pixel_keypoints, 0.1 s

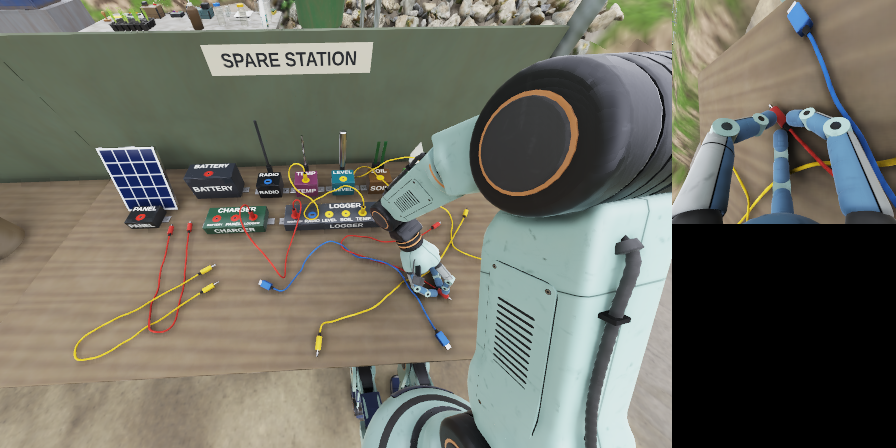R 263 165 580, 54 78 30, -53 5 85, 16, tips 0 -18 147, 14 3 145, -14 3 145. Base. Head -3 54. Camera 581, 0 -58 -81

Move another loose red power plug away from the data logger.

R580544504605597510596594498t500500500i488498498m512498498 B500500500 E500499
